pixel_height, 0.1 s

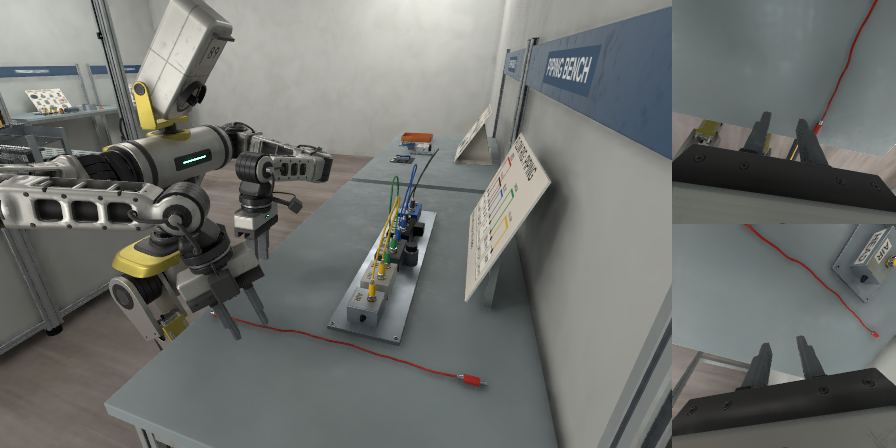R -145 371 438, 30 95 2, 87 -28 41, 36. L -181 397 686, -6 100 -5, -28 -6 -96, 36. Base. Camera 497, -1 42 91, 100 2 0

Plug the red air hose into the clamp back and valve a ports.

R236340125486487504500 L245264097505497511500 B500500500
